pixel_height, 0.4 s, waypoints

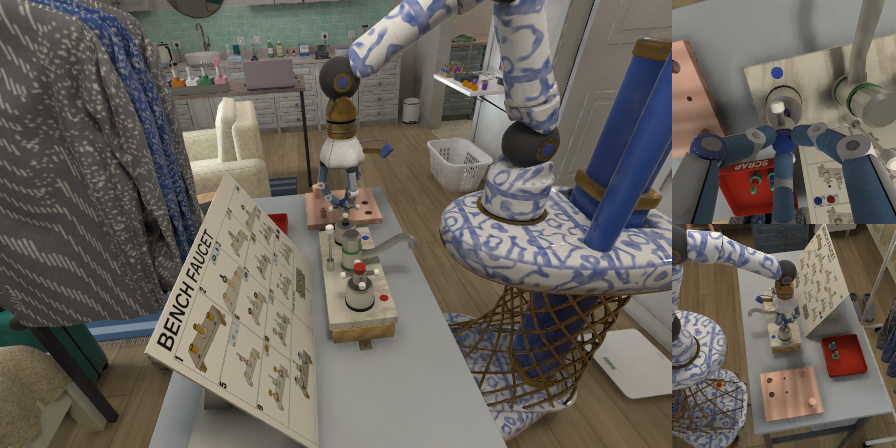R 2 368 643, 0 100 0, -58 0 -81, 16, tips 0 -17 146, 14 8 146, -14 8 146. Base. Camera 536, -2 56 83, 100 4 0

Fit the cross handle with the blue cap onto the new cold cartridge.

R343203157500500500485t500507497i490494495m510495495 B500500500
